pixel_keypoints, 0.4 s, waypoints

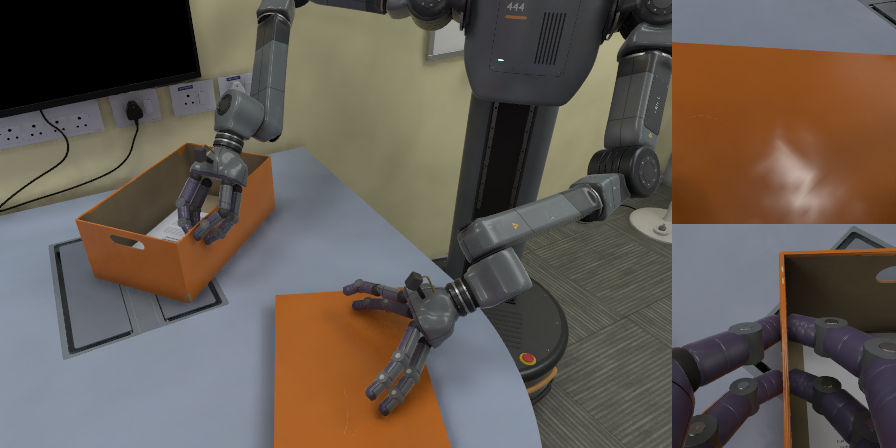R -270 20 1036, -26 95 -16, -93 -20 30, 0, tips 22 -7 175, 22 8 175, -22 8 175, -22 -7 175. L 37 209 884, -88 46 15, -15 -55 82, 151, tips 22 115 156, 22 -115 159, -22 -117 158, -22 116 159. Camera 716, 0 -83 -56

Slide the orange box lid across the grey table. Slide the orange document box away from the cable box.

R398455443383546444375542445t500527483i500460474m500460473r500538474 L632675453554660464575784456t500500500i500499499m500498499r500499500
